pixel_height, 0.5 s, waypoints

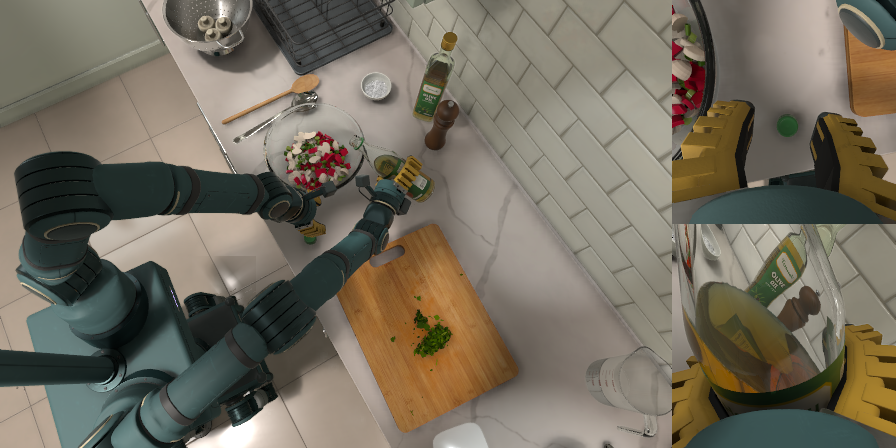R 162 964 467, 41 3 91, 50 -85 -19, 61. L -41 947 334, 40 91 12, 17 6 -98, 42. Camera 1087, 1 95 32, 100 -1 0

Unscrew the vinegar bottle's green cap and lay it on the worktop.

R401163130487501467491 L314215140500500500499
